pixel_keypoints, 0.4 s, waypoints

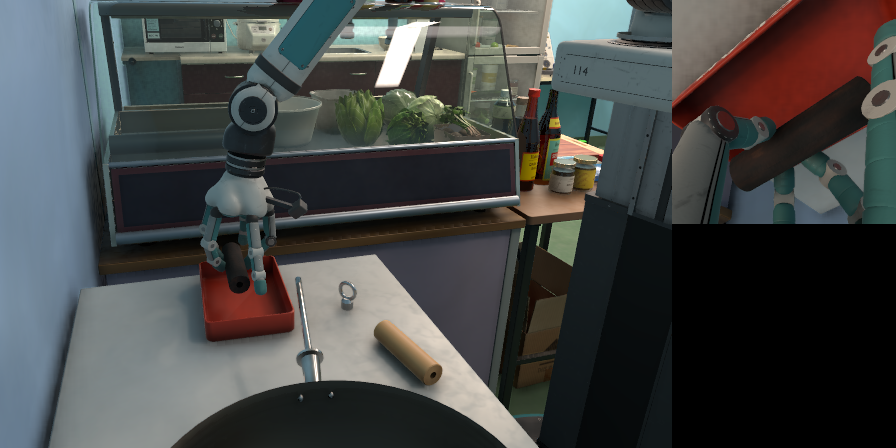R -168 58 934, -19 92 34, -95 -8 -31, 30, tips 0 -24 146, 100 -32 140, 14 18 146, -13 18 146, -89 -29 145. Base. Camera 480, 2 -92 -38

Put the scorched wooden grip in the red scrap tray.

R407479515407580511387579516t500512494i500500500m497491496r502490495l499500500 B500500500
